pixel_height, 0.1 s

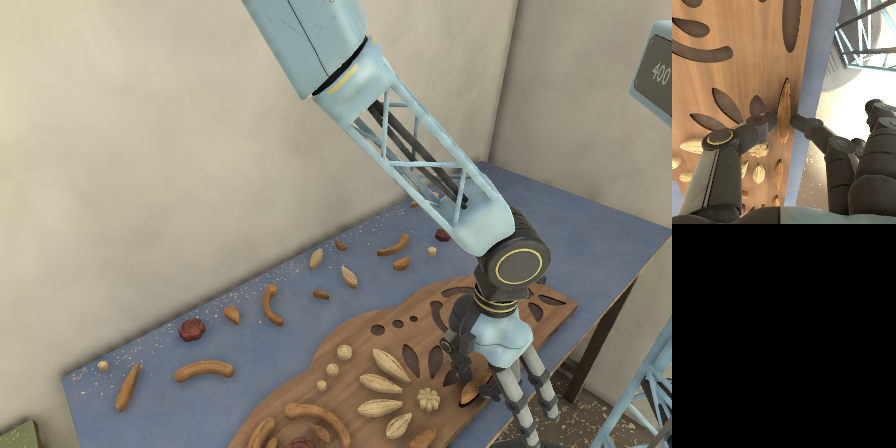R 212 602 407, 2 100 -2, 65 -2 -76, 15, tips 0 -21 176, 30 109 168, 0 18 178, -30 110 169. Base. Camera 661, -2 56 83, 100 4 0

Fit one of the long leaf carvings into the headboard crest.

R475382050500500500485t500503499i500500500m500496499r500500499 B500500500
